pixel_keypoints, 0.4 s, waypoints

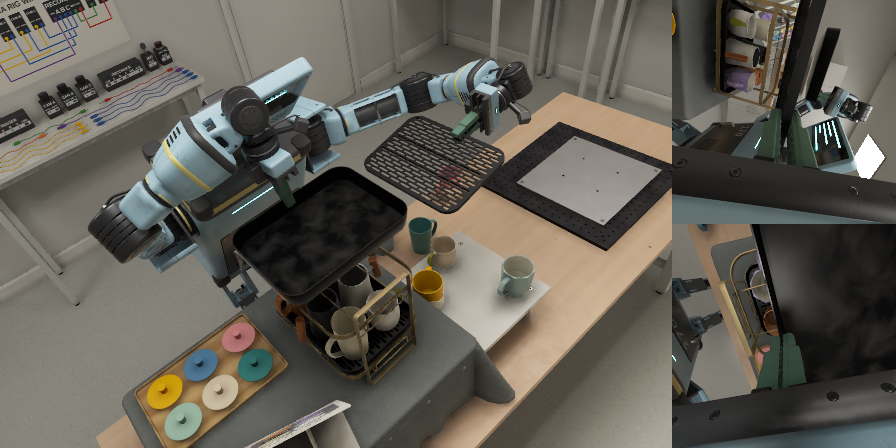R -97 -49 998, 29 70 65, 61 39 -69, 1. L 281 -204 1151, -70 67 -25, -29 -59 -75, 9. Base. Camera 1237, -16 -70 -69

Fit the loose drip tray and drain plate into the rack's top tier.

R428391500449460498454464502 L653319500621362503621371497 B499477501
